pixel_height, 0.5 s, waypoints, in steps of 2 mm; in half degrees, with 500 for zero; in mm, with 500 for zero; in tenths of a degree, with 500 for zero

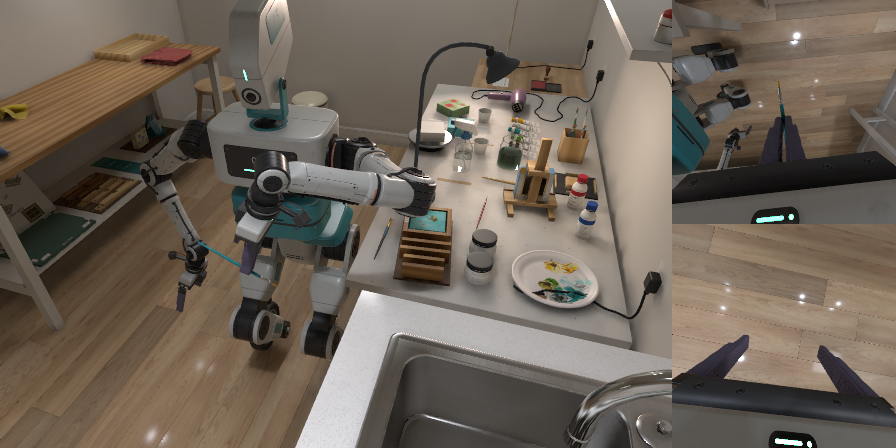R -593 1307 1305, -33 94 9, 27 0 96, 128. L -209 692 777, -31 95 8, -27 -1 -96, 6. Base. Camera 1651, -1 60 80, 100 2 0

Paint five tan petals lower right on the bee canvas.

L193279469522491491494 B500500500
